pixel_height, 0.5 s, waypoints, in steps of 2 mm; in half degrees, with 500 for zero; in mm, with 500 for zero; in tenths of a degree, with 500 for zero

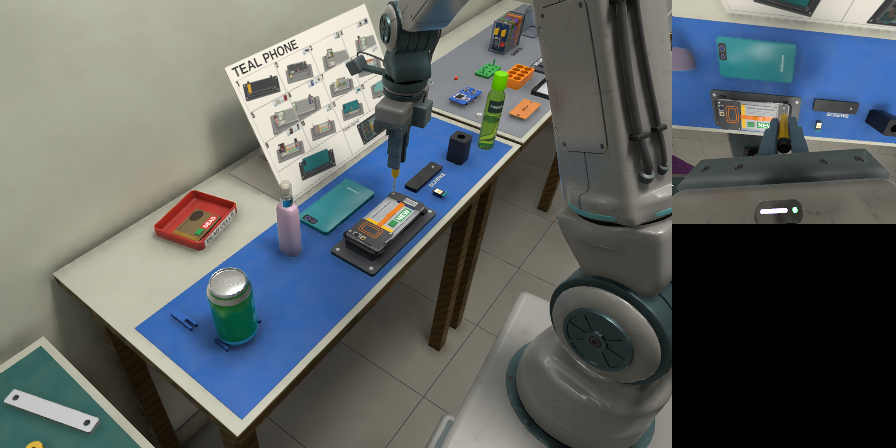R 104 507 737, -1 100 -1, 48 1 88, 14. Base. Camera 1359, 0 67 75, 100 0 0

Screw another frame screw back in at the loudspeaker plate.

R396158425499642498486 B500500500
